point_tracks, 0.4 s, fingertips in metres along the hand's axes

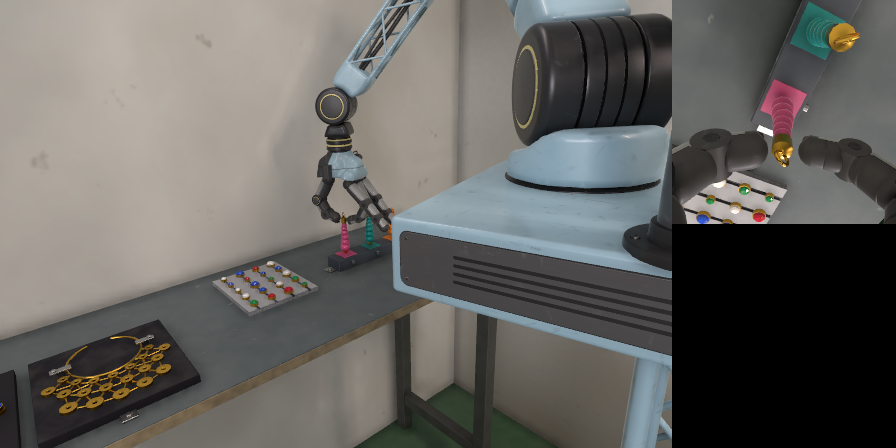R 20 -6 1102, 6 95 32, 85 12 -52, 21, tips 0 -24 158, 30 118 163, 0 20 160, -30 125 157. Base. Camera 457, -7 -95 -31
0: (340.1, 172.5, 1.064)
1: (336.0, 219.6, 1.112)
2: (350.2, 221.5, 1.091)
3 thumb: (0.000, -0.024, 0.158)
4 index: (0.030, 0.118, 0.163)
5 middle: (0.000, 0.020, 0.160)
6 ring: (-0.030, 0.125, 0.157)
base: (0.000, 0.000, 0.000)

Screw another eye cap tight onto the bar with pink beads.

0: (340.6, 173.2, 1.065)
1: (337.6, 220.3, 1.111)
2: (348.8, 222.0, 1.094)
3 thumb: (0.000, -0.019, 0.158)
4 index: (0.030, 0.125, 0.157)
5 middle: (0.000, 0.015, 0.160)
6 ring: (-0.030, 0.124, 0.158)
